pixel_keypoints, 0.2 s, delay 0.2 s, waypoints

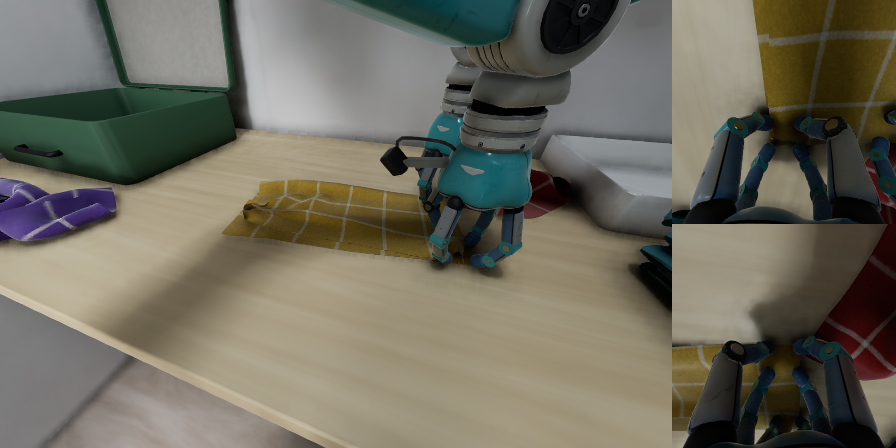R 171 -47 396, 0 81 59, 54 49 -68, 32, tips 0 -23 123, 23 0 123, 0 23 123, -24 0 123. L 151 27 294, 5 80 59, -55 -47 69, 34, tips 0 24 123, 24 0 123, 0 -24 123, -23 0 123. Base. Head 2 36. Camera 1009, 0 -81 -59

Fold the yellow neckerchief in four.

R624342502592449493613465511t500505500i494500500m500494500r505500500 L649391510605519497637548521t500494500i495500500m500505500r506500500 B499500500 E500498
